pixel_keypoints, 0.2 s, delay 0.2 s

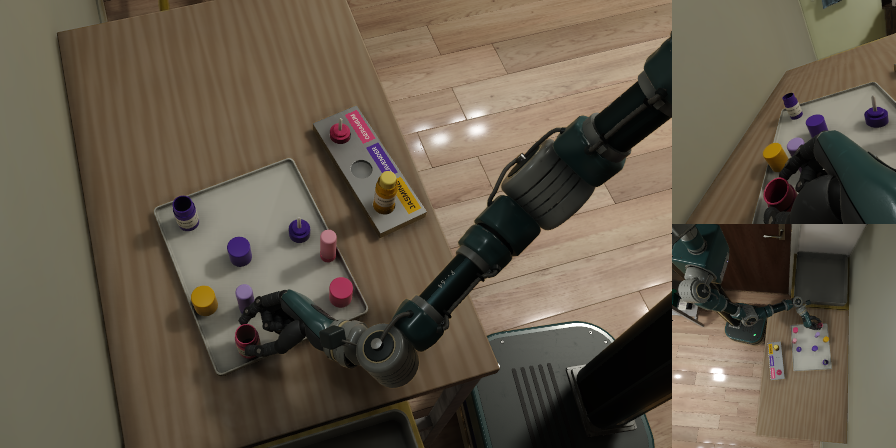R -128 164 1053, -85 41 33, -24 -86 45, 18, tips 15 24 125, 15 71 125, 6 44 74, -10 40 66, -22 40 59. Camera 1896, 2 -46 -89

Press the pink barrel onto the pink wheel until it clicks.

R481617499415671503413653496t500508499i500493499m500500498r500500498l501500498
